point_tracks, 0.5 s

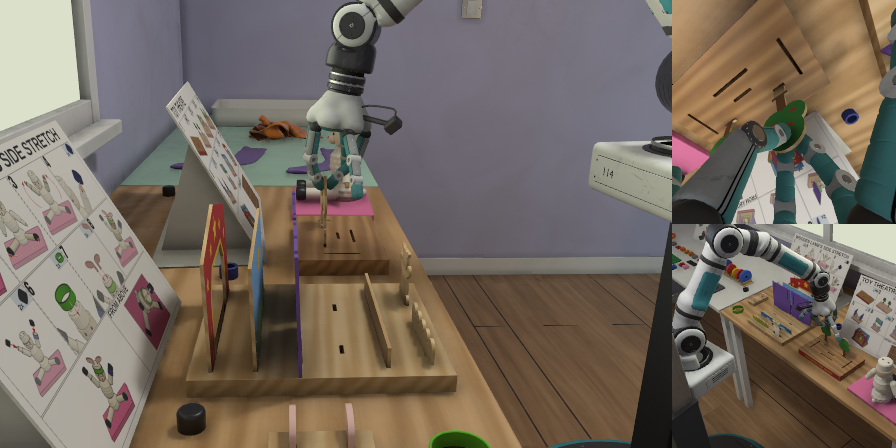R -13 -71 1103, -18 95 27, -98 -16 -11, 3, tips 0 -3 145, 112 -36 129, 7 11 147, -6 11 146, -112 -36 129. Base. Camera 399, 2 -95 -30
0: (340.2, 109.1, 1.071)
1: (333.9, 181.7, 1.105)
2: (320.2, 179.5, 1.102)
3: (0.000, -0.003, 0.145)
4: (0.112, -0.036, 0.129)
5: (0.007, 0.011, 0.147)
6: (-0.006, 0.011, 0.146)
7: (-0.112, -0.036, 0.129)
base: (0.000, 0.000, 0.000)

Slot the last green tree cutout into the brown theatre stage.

0: (341.4, 116.3, 1.073)
1: (333.6, 188.3, 1.107)
2: (321.8, 186.3, 1.105)
3: (0.000, 0.016, 0.131)
5: (0.000, -0.002, 0.139)
6: (0.001, -0.003, 0.138)
